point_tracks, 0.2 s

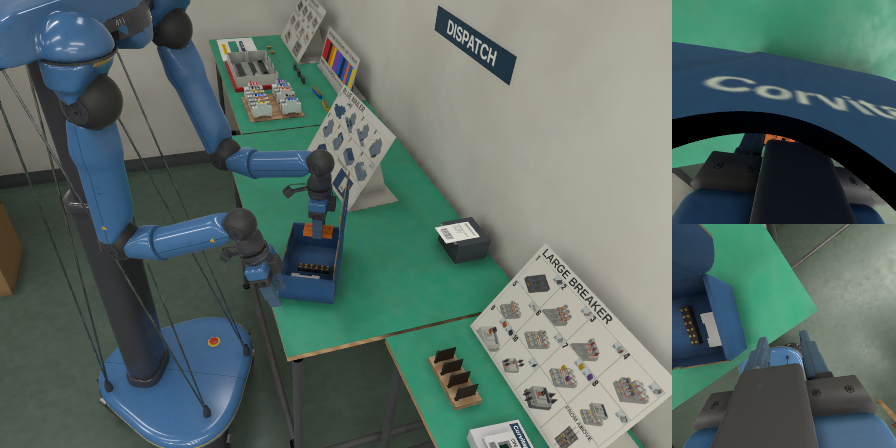R -145 172 1280, 30 77 57, -13 62 -77, 44. L -50 14 1513, -4 78 62, -12 61 -78, 44. Base. Camera 1076, 4 -78 -63
0: (257.2, 257.5, 1.212)
1: (278.8, 283.8, 1.304)
2: (273.3, 302.5, 1.255)
10: (318.6, 194.2, 1.439)
11: (316.1, 234.8, 1.488)
12: (319.5, 221.1, 1.538)
base: (0.000, 0.000, 0.000)

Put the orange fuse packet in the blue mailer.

0: (257.2, 257.4, 1.212)
1: (278.8, 283.7, 1.305)
2: (273.2, 302.5, 1.255)
10: (318.9, 204.7, 1.462)
11: (316.4, 243.9, 1.513)
12: (319.5, 230.8, 1.561)
